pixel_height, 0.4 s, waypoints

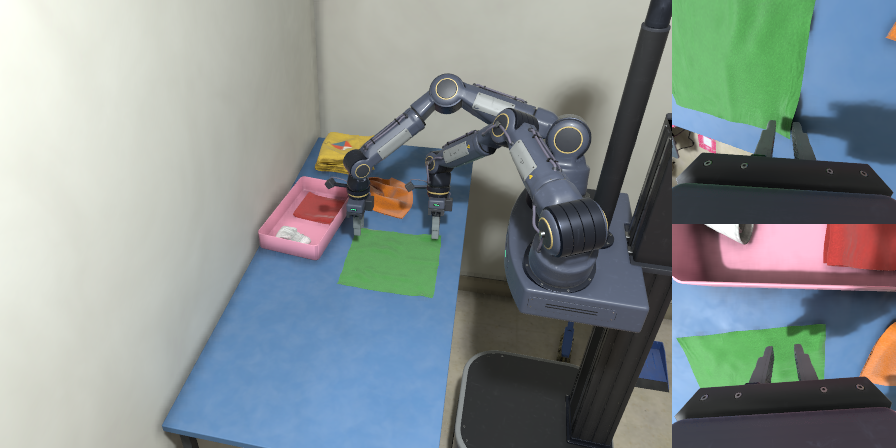R 35 1098 1432, 1 100 0, 26 0 97, 29. L 270 1135 1441, -4 95 -32, 21 32 92, 23. Base. Camera 1159, -2 60 80, 100 3 0

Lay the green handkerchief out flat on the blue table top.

R356231062 L435229044521501495504
